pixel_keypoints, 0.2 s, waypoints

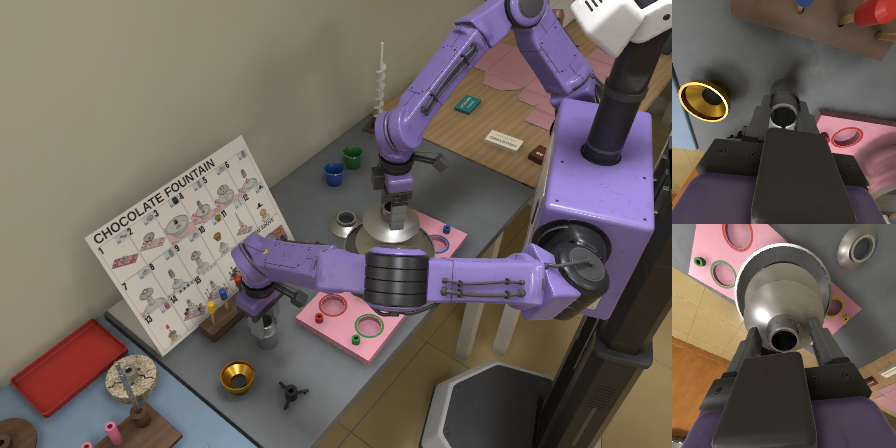R 118 -27 1295, 1 71 71, -16 -70 70, 70. L -148 209 1287, 0 71 71, 58 -57 58, 37. Base. Camera 1116, 0 -71 -71

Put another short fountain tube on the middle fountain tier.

R558412498560500498550456498 L424592498432641490426651507 B500500500
